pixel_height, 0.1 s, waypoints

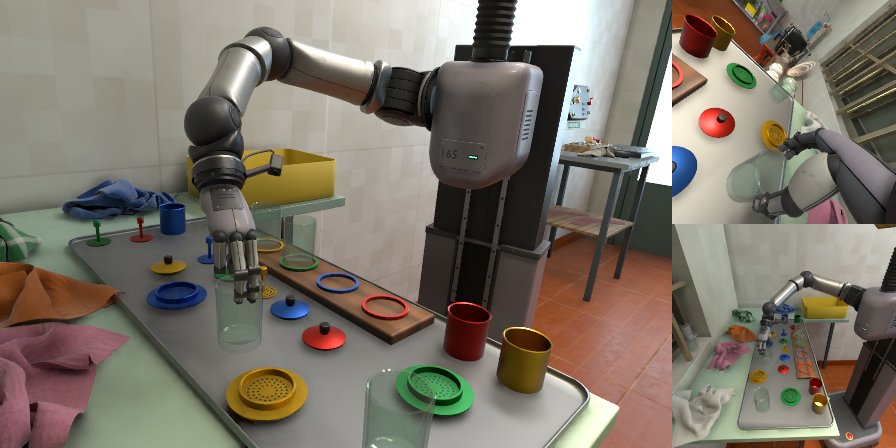R -105 236 502, 0 100 0, 38 0 -92, 58, tips 12 5 105, 20 76 106, 5 74 105, -8 34 55. Base. Camera 327, 2 30 95, 100 -6 0

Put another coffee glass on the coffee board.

R238291075499500500492t500504500i500495500m500495500r500500500 B500500500
